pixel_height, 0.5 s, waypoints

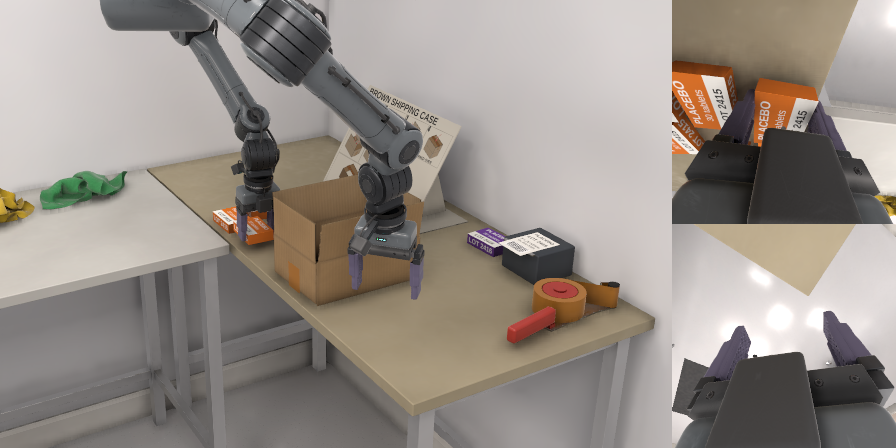R 90 748 1413, 4 99 13, 95 0 -32, 94. L -185 934 2034, -6 99 12, -89 0 -46, 65. Base. Camera 972, 0 41 91, 100 -1 0

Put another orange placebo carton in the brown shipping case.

R385283223 L266189152495507486498 B500500500
